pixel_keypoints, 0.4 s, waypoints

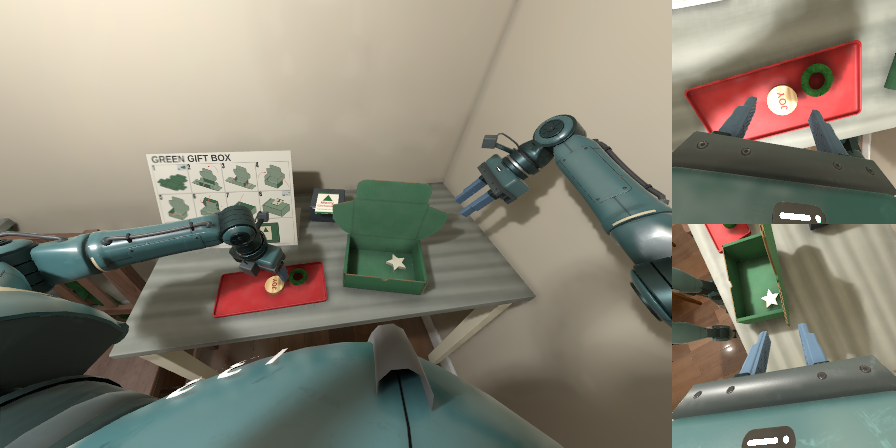R 321 -48 563, -51 57 65, 12 -70 71, 40. L -174 128 592, 6 60 80, 95 22 -24, 74. Base. Head 12 45. Camera 1365, 0 -71 -71

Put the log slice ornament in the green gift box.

R674418500 L420545531449584528422571524 B500500500 E500500
